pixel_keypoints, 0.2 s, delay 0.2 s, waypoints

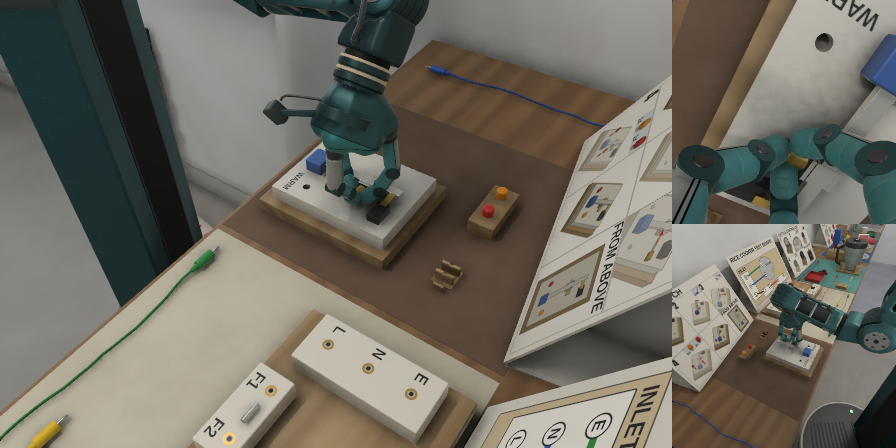R 25 -40 782, 3 70 72, 59 -60 55, 4, tips 0 -5 151, 12 7 152, -11 6 152. Base. Camera 586, -4 -70 -71

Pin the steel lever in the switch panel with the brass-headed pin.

R518334503515456503524443500t500506497i485493492m515493492 B501500500
